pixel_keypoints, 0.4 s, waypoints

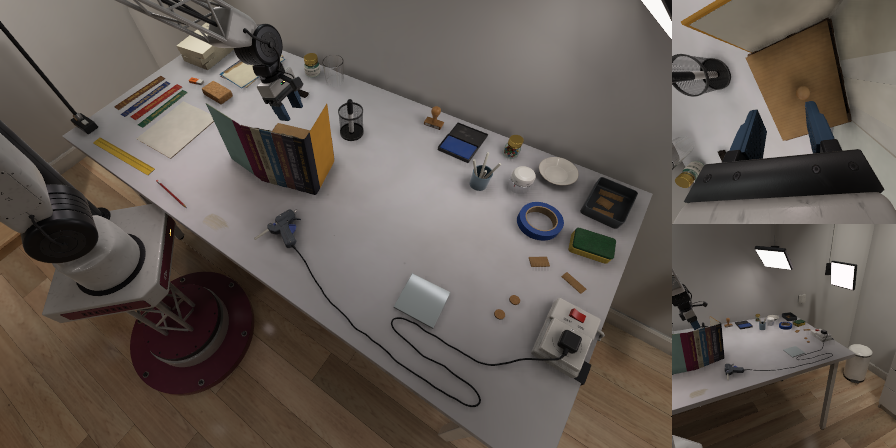R -131 -325 1041, 34 64 69, -55 73 -41, 50. Camera 903, -8 -54 -84

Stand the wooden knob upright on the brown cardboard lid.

R440223487467276489452297488
